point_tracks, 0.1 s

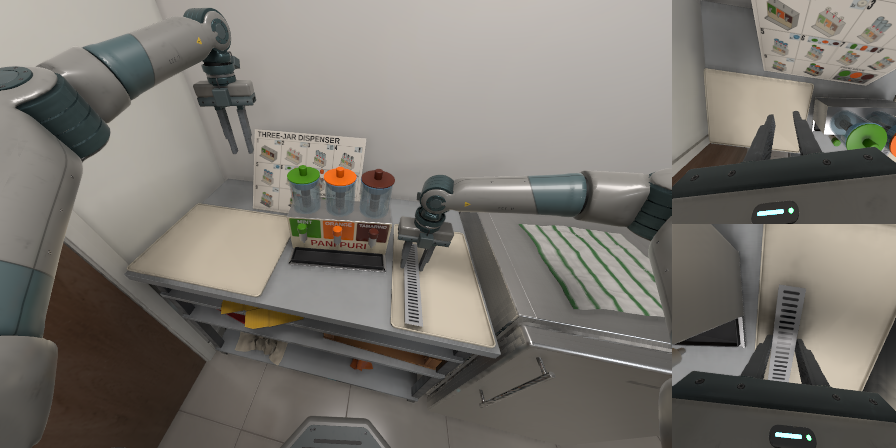R 232 124 682, 0 74 67, 98 14 -16, 42. L -272 -220 651, 0 74 68, 100 -5 5, 34. Base. Head 2 42. Camera 581, 0 -74 -67
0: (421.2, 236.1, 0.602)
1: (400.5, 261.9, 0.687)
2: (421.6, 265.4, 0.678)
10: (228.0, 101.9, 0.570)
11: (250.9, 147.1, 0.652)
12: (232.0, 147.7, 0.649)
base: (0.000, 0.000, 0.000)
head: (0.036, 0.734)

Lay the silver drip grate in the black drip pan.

0: (422.1, 229.3, 0.570)
1: (401.5, 256.8, 0.656)
2: (420.0, 260.8, 0.646)
10: (227.8, 101.9, 0.569)
11: (250.7, 147.2, 0.652)
12: (231.8, 147.8, 0.649)
